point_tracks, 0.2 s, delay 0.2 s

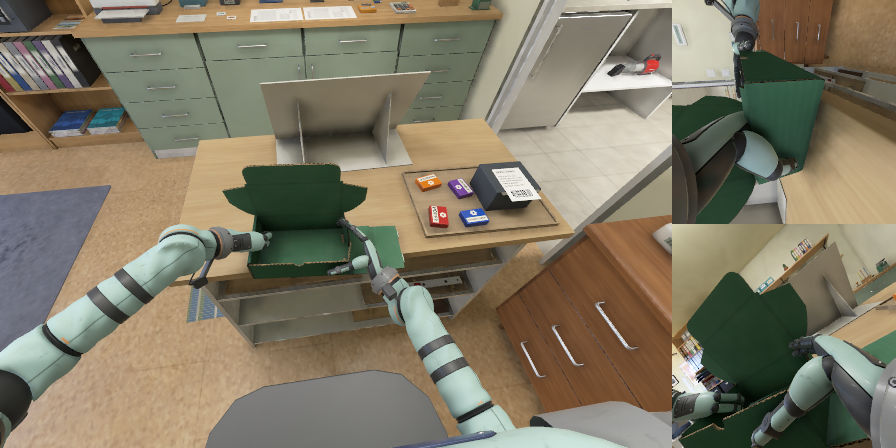R -2 50 629, -98 -15 14, 19 -88 44, 81, tips 6 -19 99, 19 103 97, 2 104 104. L -187 35 686, -6 -10 99, -100 7 -5, 5, tips 10 -29 103, 18 -47 104, 3 -47 105. Base. Head -8 50. Camera 1452, 1 -61 -79
0: (388.4, 254.2, 0.613)
1: (329.5, 266.8, 0.607)
2: (338.4, 225.6, 0.652)
3: (0.006, -0.019, 0.099)
4: (0.019, 0.103, 0.097)
5: (0.002, 0.104, 0.104)
10: (244.8, 246.4, 0.567)
11: (252.5, 237.9, 0.686)
12: (262.9, 237.1, 0.687)
13: (0.010, -0.029, 0.103)
14: (0.018, -0.047, 0.104)
15: (0.003, -0.047, 0.105)
base: (0.000, 0.000, 0.000)
head: (-0.138, 0.871)

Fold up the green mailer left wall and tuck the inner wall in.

0: (388.2, 257.0, 0.620)
1: (329.8, 268.2, 0.610)
2: (339.1, 228.5, 0.661)
3: (0.007, -0.019, 0.099)
4: (0.020, 0.103, 0.096)
5: (0.002, 0.108, 0.100)
10: (245.3, 251.9, 0.579)
11: (254.5, 240.6, 0.697)
12: (262.7, 240.1, 0.698)
13: (0.013, -0.040, 0.100)
14: (0.018, -0.045, 0.103)
15: (0.004, -0.042, 0.102)
head: (-0.137, 0.870)
